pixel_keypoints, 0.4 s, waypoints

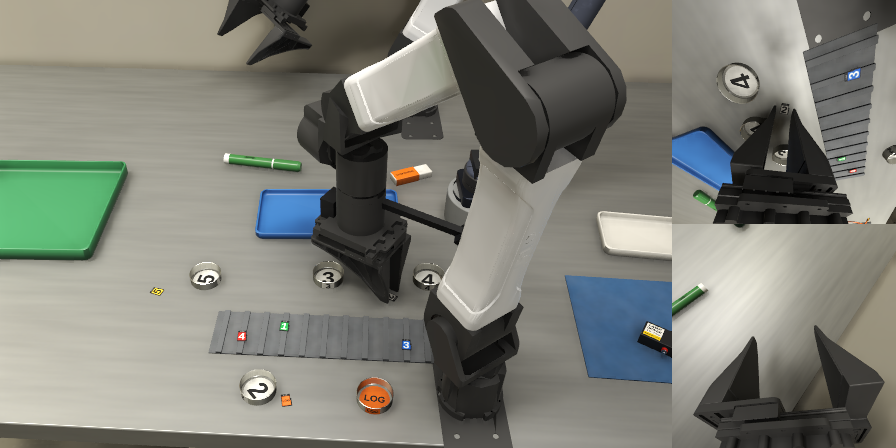R -162 -297 1107, -60 71 35, -66 -70 29, 75. L 66 81 833, 1 77 64, -57 53 -63, 21. Camera 617, 0 -76 -65

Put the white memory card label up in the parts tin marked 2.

L557483495540605503557575502
